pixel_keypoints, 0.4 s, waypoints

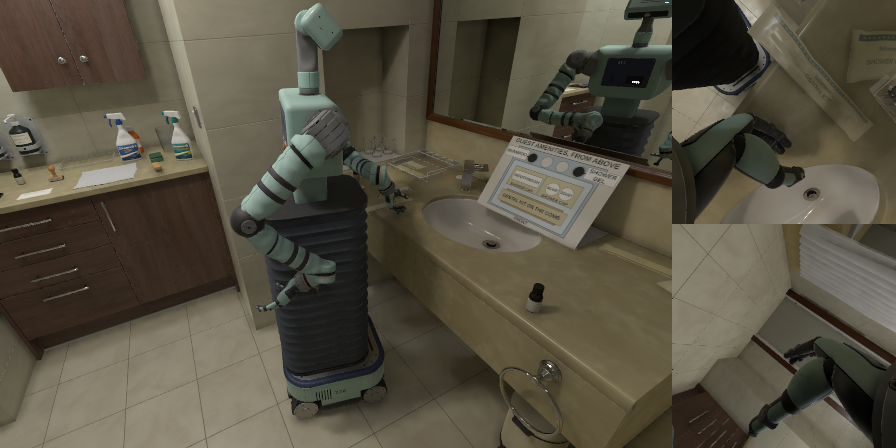R -215 234 1090, -80 10 59, -41 62 -67, 81, tips 13 -10 103, 18 89 104, 3 90 105. L 281 -89 1392, 87 6 48, 26 -90 -36, 30, tips 13 -18 105, 18 -60 105, 3 -61 105. Base. Camera 1028, -6 -86 -50

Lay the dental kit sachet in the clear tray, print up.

R458608501440589501423625501t500500500i500500500m500500500 L542462500568455498563476501t500500500i500499499m501499500 B404541497
